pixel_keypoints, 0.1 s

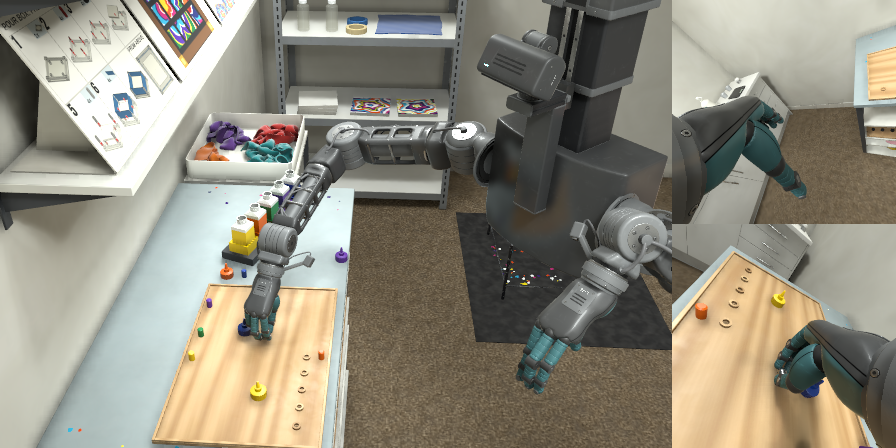R -163 256 1602, 0 84 54, -40 50 -77, 8, tips 15 34 124, 24 56 125, 6 58 125, -10 40 63. L 324 205 1021, 0 84 54, 81 -31 49, 96, tips 15 12 123, 21 -106 124, 4 -106 125, -13 -107 122. Base. Camera 1103, 0 -84 -54

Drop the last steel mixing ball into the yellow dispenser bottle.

R428598499432654497429662501t502509498i499495499m500496498r500500498 L727608500 B500500500
